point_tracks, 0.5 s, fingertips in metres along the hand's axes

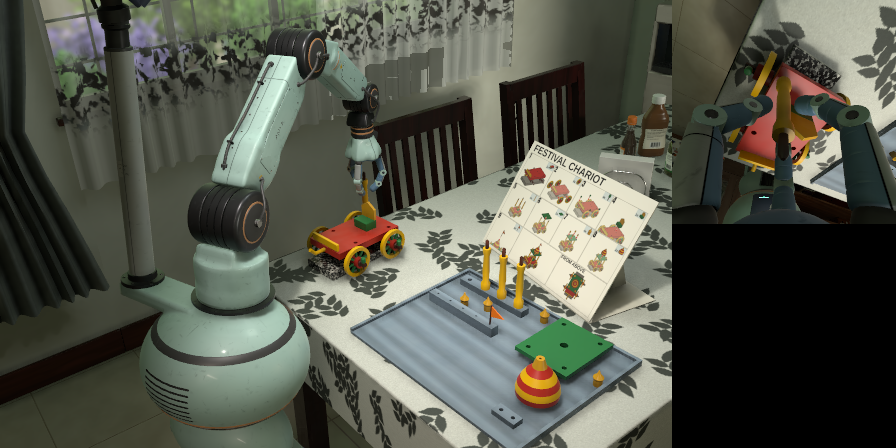R 77 -98 1874, 6 88 47, 63 33 -70, 26, tips 0 -21 146, 18 10 146, -18 10 147. Base. Camera 961, -6 -88 -47
0: (361.9, 144.8, 1.817)
1: (358.2, 184.1, 1.890)
2: (369.5, 189.1, 1.858)
3 thumb: (0.000, -0.021, 0.146)
4 index: (0.018, 0.010, 0.146)
5 middle: (-0.018, 0.010, 0.147)
base: (0.000, 0.000, 0.000)

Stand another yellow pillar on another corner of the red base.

0: (361.7, 141.3, 1.812)
1: (357.8, 180.7, 1.886)
2: (369.7, 185.9, 1.852)
3 thumb: (0.000, -0.022, 0.146)
4 index: (0.019, 0.011, 0.146)
5 middle: (-0.020, 0.011, 0.147)
